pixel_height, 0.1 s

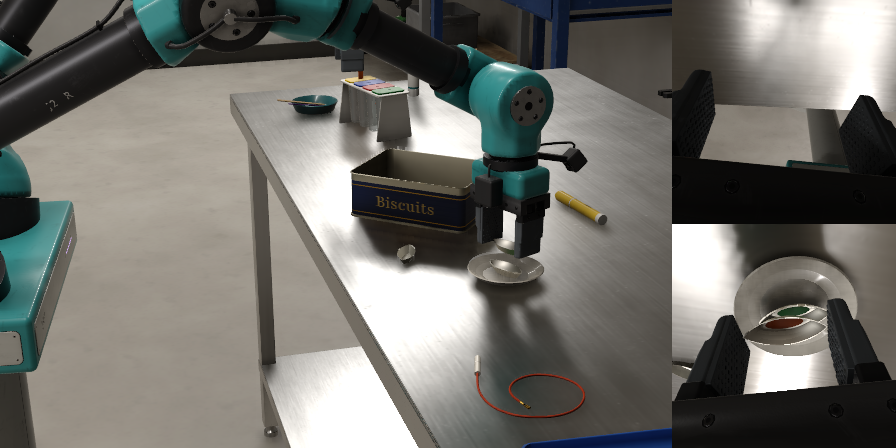R 214 540 1373, 0 100 0, 58 -1 -81, 59. L 13 418 1945, 0 100 0, 10 0 -99, 94. Camera 589, -1 35 94, 100 2 0

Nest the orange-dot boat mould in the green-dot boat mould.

R505251035500500500496 L348057172
